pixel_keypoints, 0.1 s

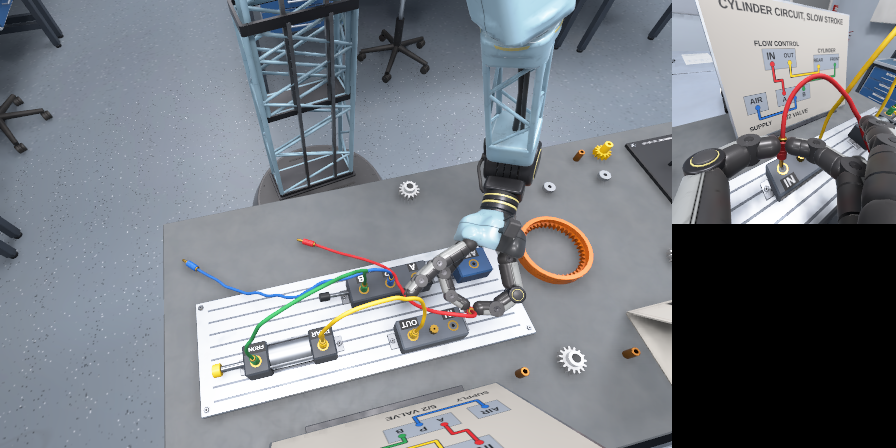R 229 147 657, -32 94 -11, -94 -30 13, 4, tips 0 -16 158, 30 104 171, 0 11 161, -30 105 171. Base. Camera 781, -2 -51 -86

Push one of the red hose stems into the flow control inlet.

R639544519628645513617640512t500515491i500498501m500476484r500497501
